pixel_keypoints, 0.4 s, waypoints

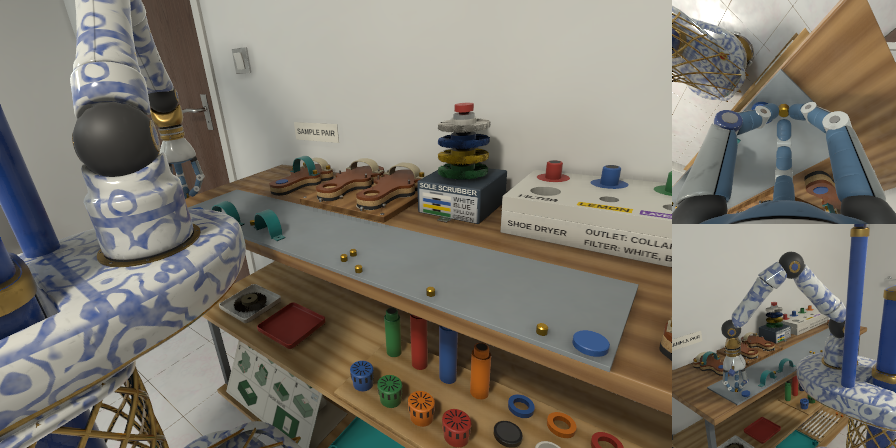R -407 -87 1089, 10 91 40, 46 -40 80, 12, tips 0 -15 146, 12 8 146, -10 6 145. Base. Camera 370, -10 -91 -40

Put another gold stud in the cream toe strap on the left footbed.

R361363460369432466376429459t500501499i498497499m499500500
